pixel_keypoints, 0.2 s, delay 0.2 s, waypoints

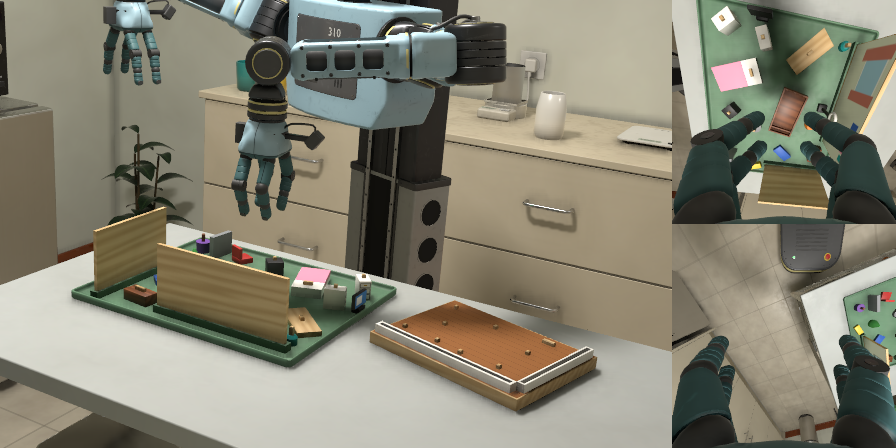R -391 -290 1745, -6 95 31, 63 28 -73, 112, tips 19 -66 131, 19 66 131, -19 66 131, -19 -66 131. L -112 -30 1408, -7 95 30, -35 26 -90, 40, tips 19 28 131, 19 -28 131, -19 -27 131, -19 27 131. Base. Camera 577, 6 -95 -31

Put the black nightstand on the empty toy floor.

R296177500281265500312281500 L431344500419464501435453498t500498500i500503499m500503500r500498500 B500500500
